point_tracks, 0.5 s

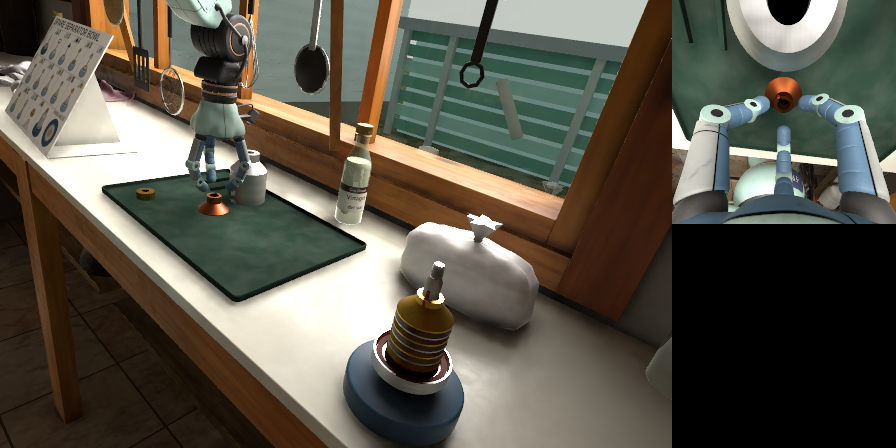R -226 -80 783, -16 90 41, 48 43 -76, 39, tips 0 -27 147, 24 13 147, -24 13 146. Base. Camera 351, 16 -90 -41
0: (217.3, 115.9, 0.734)
1: (210.3, 174.8, 0.805)
2: (218.4, 186.0, 0.760)
3: (0.000, -0.027, 0.147)
4: (0.024, 0.013, 0.147)
5: (-0.024, 0.013, 0.146)
base: (0.000, 0.000, 0.000)

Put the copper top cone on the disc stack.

0: (216.7, 122.2, 0.738)
1: (209.8, 180.2, 0.809)
2: (217.9, 191.6, 0.764)
3: (0.000, -0.028, 0.147)
